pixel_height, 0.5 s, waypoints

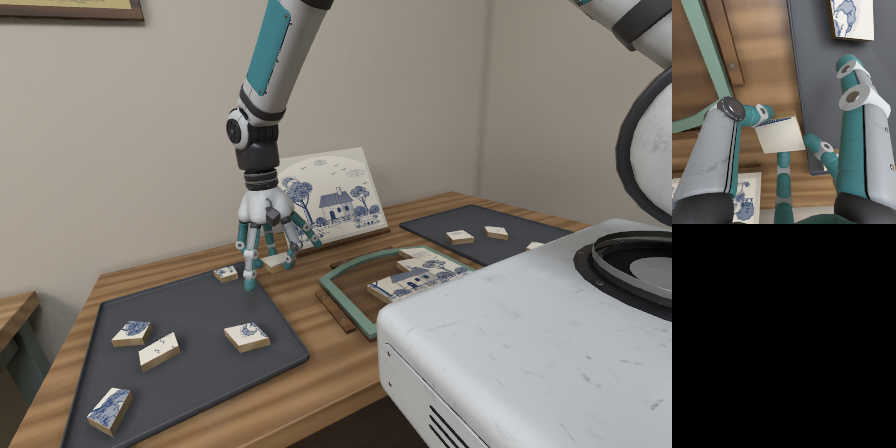R -145 267 562, 0 100 0, -82 0 57, 51, tips 0 -34 146, 90 -29 145, 19 26 146, -20 27 147, -96 -32 142. Base. Camera 341, -3 34 94, 100 9 0

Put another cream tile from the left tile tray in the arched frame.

R332252073493508492485t500505499i500500500m496498499r504496499l506502503 B500500500
